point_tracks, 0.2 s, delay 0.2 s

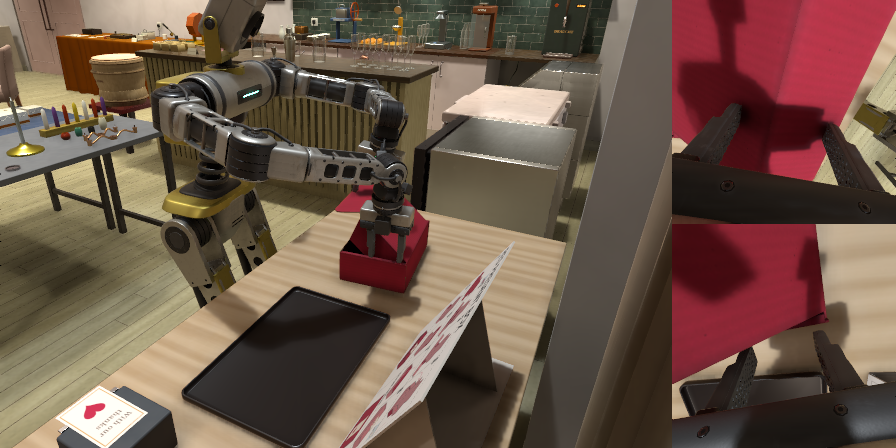R 114 68 1112, 2 86 51, 94 16 -31, 56. L 94 -82 1238, -15 84 52, -92 -31 23, 80. Base. Camera 1445, 0 -89 -45
0: (386.5, 207.0, 1.050)
1: (368.9, 249.7, 1.123)
2: (400.9, 255.7, 1.100)
10: (381.2, 147.8, 1.176)
11: (353.4, 185.4, 1.249)
12: (390.2, 196.9, 1.226)
base: (0.000, 0.000, 0.000)

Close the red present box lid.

0: (386.2, 215.5, 1.066)
1: (369.1, 256.9, 1.140)
2: (400.5, 263.2, 1.115)
10: (369.7, 150.8, 1.194)
11: (356.0, 194.4, 1.262)
12: (388.4, 196.8, 1.231)
